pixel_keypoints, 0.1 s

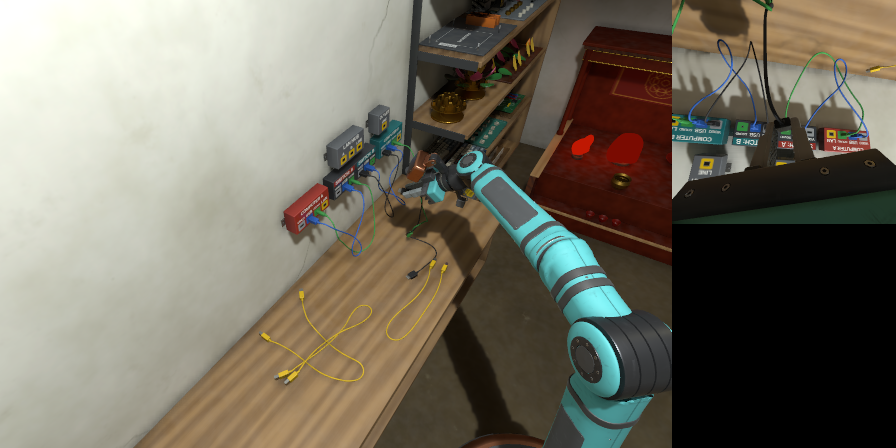R 219 -100 1208, -66 17 74, -32 82 -48, 20. Camera 1037, -6 -73 -68

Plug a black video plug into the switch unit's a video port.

R613402464579411465577419474
